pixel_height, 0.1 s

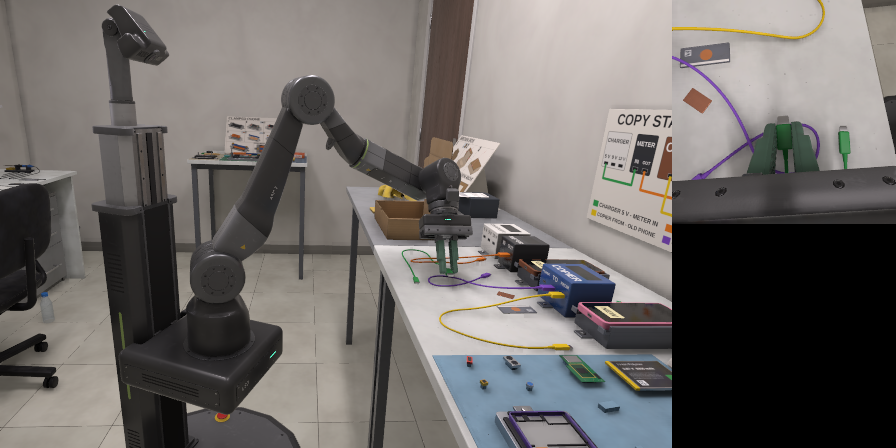R 267 343 878, 4 83 -55, -100 0 -6, 15. Base. Camera 382, 1 27 96, 100 -4 0

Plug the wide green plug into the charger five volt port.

R451251076499493500485 B500500500
